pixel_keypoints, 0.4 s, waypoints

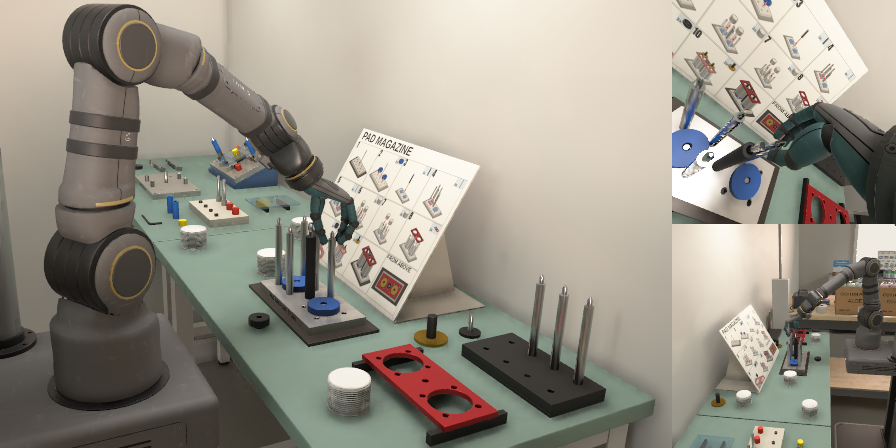R -7 23 1142, -2 96 29, 94 -8 33, 15, tips 13 25 105, 20 53 105, 5 52 105. Base. Camera 1340, 3 -96 -29

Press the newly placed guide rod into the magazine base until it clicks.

R497408498485513497506511498t500498500i500502500m500502500 B500500500
